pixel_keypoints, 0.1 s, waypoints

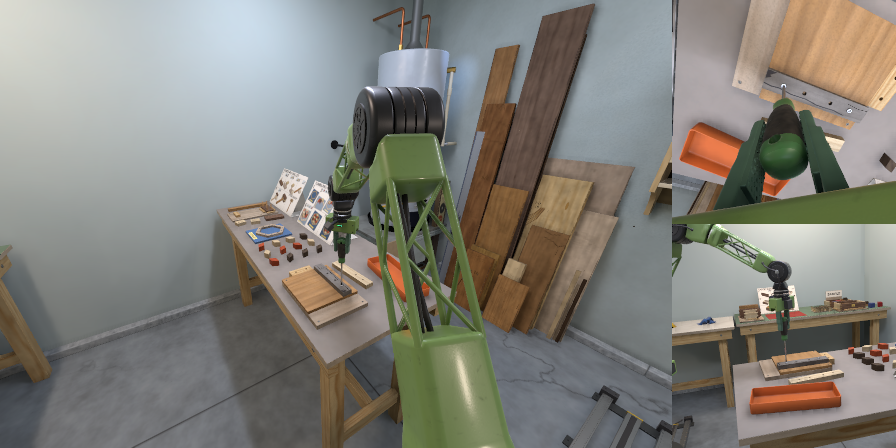R 22 102 986, 0 93 38, -93 -14 33, 33. Base. Camera 670, 0 -92 -38

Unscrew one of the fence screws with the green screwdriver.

R505496501510540510499541493 B500500500
